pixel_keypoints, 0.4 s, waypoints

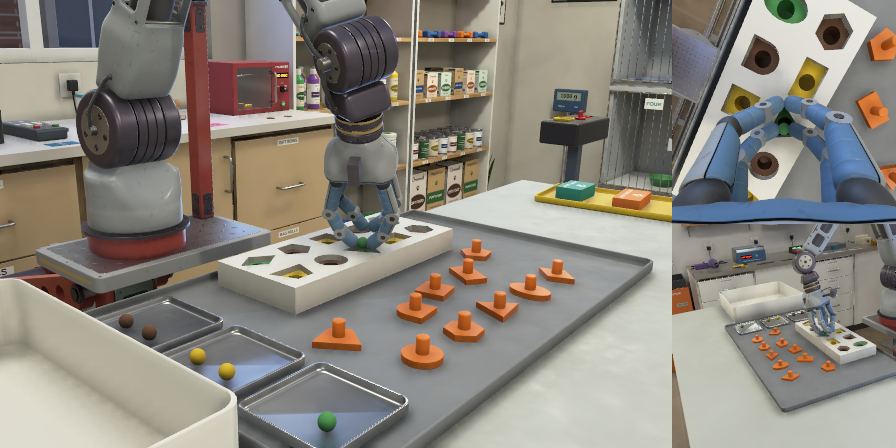R 40 8 915, 7 82 57, 97 7 -21, 0, tips 18 -7 145, 18 8 145, -18 12 147, -18 -14 146. Base. Camera 318, 1 -96 -27

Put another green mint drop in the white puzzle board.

R525393500520506500537507499t500497500i500503500m500498499r500503499 B500500500
